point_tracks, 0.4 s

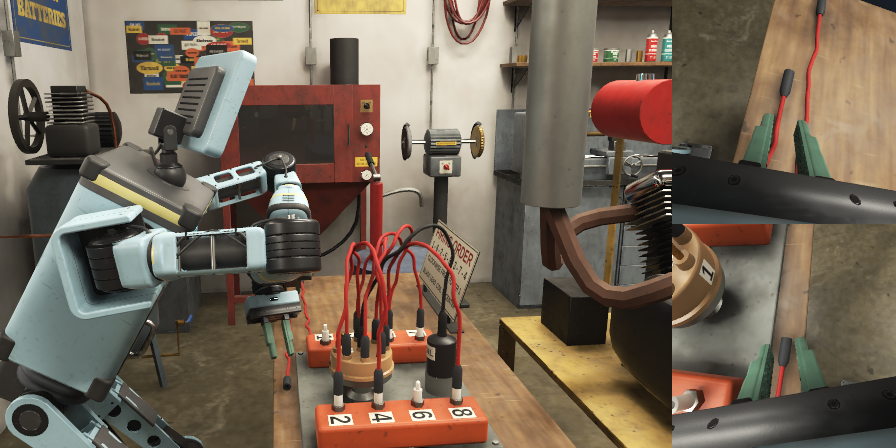R -113 264 1265, 24 88 -40, -93 9 -37, 25. L -123 180 1682, -2 63 78, 99 -7 8, 24. Base. Camera 1407, -1 -98 -22
0: (269.3, 296.2, 1.313)
1: (291.2, 348.4, 1.274)
2: (270.2, 351.9, 1.257)
10: (288.7, 263.2, 1.589)
11: (298.4, 287.8, 1.684)
12: (282.2, 289.0, 1.681)
base: (0.000, 0.000, 0.000)

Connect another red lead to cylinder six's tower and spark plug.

0: (266.8, 300.5, 1.360)
1: (289.2, 349.0, 1.311)
2: (268.9, 352.4, 1.294)
10: (286.9, 267.4, 1.615)
11: (296.5, 287.7, 1.716)
12: (280.7, 288.2, 1.714)
